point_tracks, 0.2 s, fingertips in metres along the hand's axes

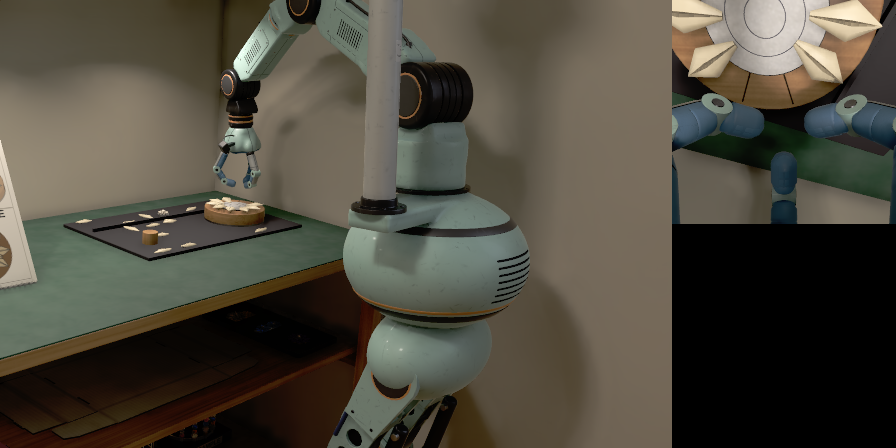R -231 -93 2013, -2 96 29, -64 -23 73, 29, tips 0 -23 133, 20 12 133, -20 11 132. Base. Camera 518, 9 -96 -25
0: (240.2, 137.2, 1.978)
1: (246.8, 187.3, 1.995)
2: (235.6, 183.3, 2.031)
3 thumb: (0.000, -0.023, 0.133)
4 index: (0.020, 0.012, 0.133)
5 middle: (-0.020, 0.011, 0.132)
base: (0.000, 0.000, 0.000)

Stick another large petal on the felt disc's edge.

0: (233.8, 137.9, 2.002)
1: (235.3, 187.7, 2.015)
2: (231.0, 182.8, 2.060)
4 index: (0.020, 0.011, 0.133)
